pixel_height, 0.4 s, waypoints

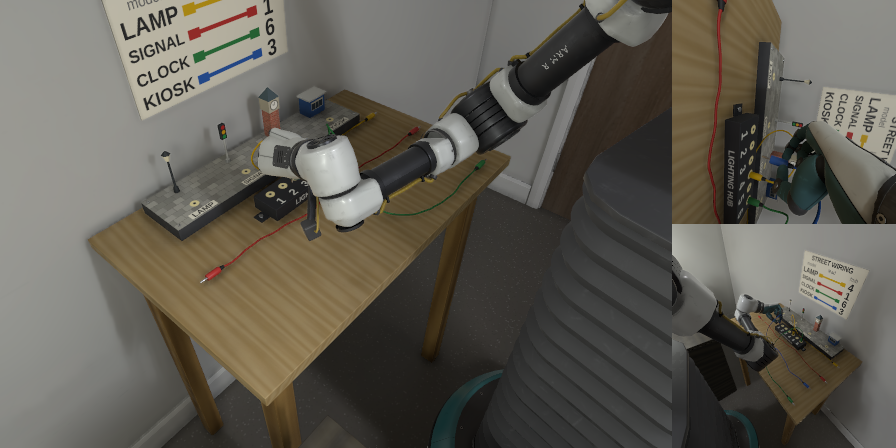R -86 530 721, 17 59 79, -97 -3 22, 1, tips 19 35 105, 19 57 107, 6 45 63, -10 43 56, -22 42 51. Base. Camera 633, -1 69 73, 100 1 0

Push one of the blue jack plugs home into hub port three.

R294155078515496493499t500504498i501496498m500499501r500500500l501499501 B500500500
